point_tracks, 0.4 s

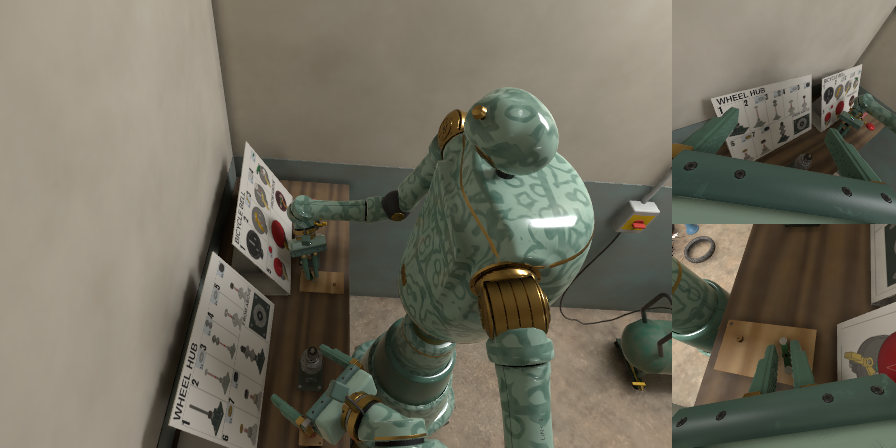R -76 159 1348, 14 97 21, -94 19 -28, 17. L -57 265 744, -71 -20 68, 66 -55 52, 110. Base. Camera 1177, 8 -64 -76
0: (305.0, 236.9, 1.323)
1: (316.5, 272.1, 1.353)
2: (305.2, 274.7, 1.343)
10: (352.8, 409.2, 0.663)
11: (327.2, 348.8, 0.778)
12: (275.2, 403.3, 0.711)
base: (0.000, 0.000, 0.000)

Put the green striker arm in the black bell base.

0: (305.0, 235.3, 1.317)
1: (313.9, 271.3, 1.345)
2: (307.8, 272.7, 1.339)
10: (352.8, 409.2, 0.663)
11: (327.2, 348.8, 0.778)
12: (275.3, 403.4, 0.711)
